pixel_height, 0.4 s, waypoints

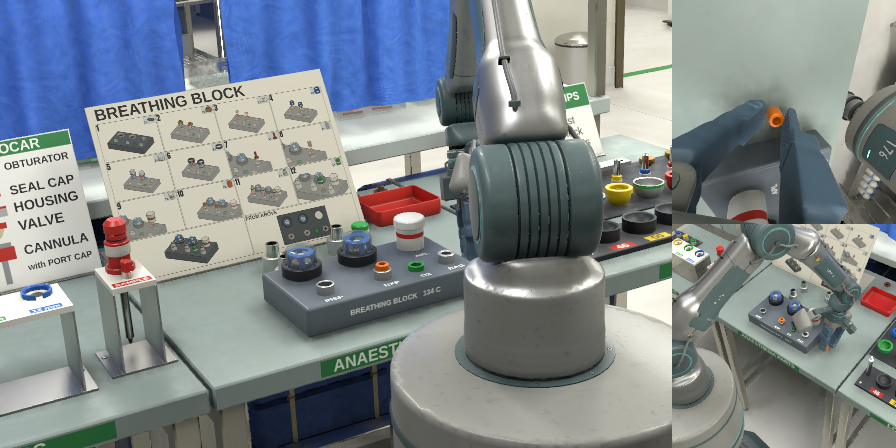R 176 649 1592, 3 96 -29, 11 -29 -95, 24. Base. Camera 673, -2 34 94, 100 6 0

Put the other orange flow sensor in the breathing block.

R477261024500500500491 B500500500
